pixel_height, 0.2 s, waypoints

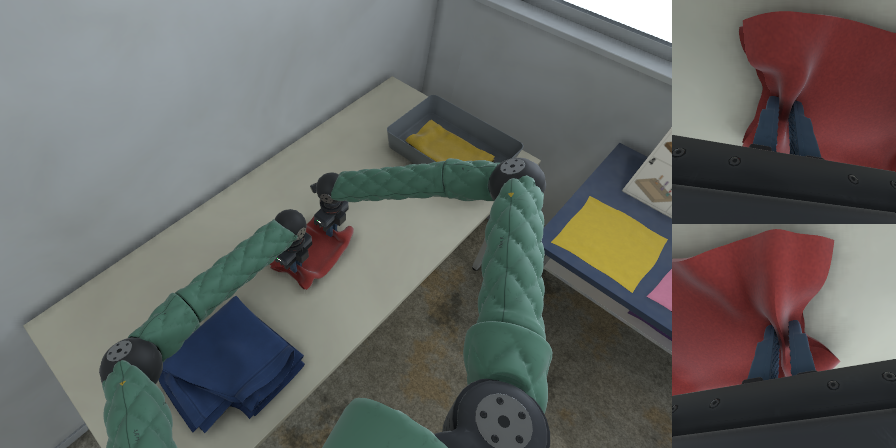R -20 1189 841, -1 100 0, 64 1 77, 12. L -127 1190 711, 0 100 0, 63 0 77, 12. Base. Camera 1219, 0 81 59, 100 1 0

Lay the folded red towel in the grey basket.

R331227047500500500494 L294262047500501500494 B500500500
